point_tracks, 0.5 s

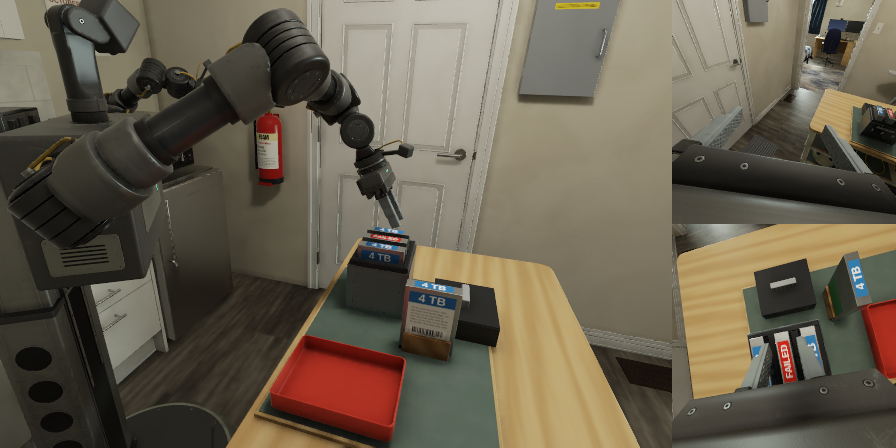R 134 -12 805, 43 88 21, -30 35 -89, 36. L -308 -399 1205, 94 24 25, 9 52 -85, 110. Camera 1354, 3 -93 -38
0: (373.1, 168.4, 0.780)
1: (396.9, 213.4, 0.829)
2: (393.1, 221.9, 0.780)
10: (205.6, 91.2, 1.175)
11: (240.1, 108.1, 1.150)
12: (245.0, 98.6, 1.260)

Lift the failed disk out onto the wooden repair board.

0: (352.1, 166.7, 0.798)
1: (376.2, 211.1, 0.847)
2: (371.2, 219.2, 0.798)
10: (205.7, 91.3, 1.175)
11: (240.2, 108.2, 1.150)
12: (245.1, 98.6, 1.260)
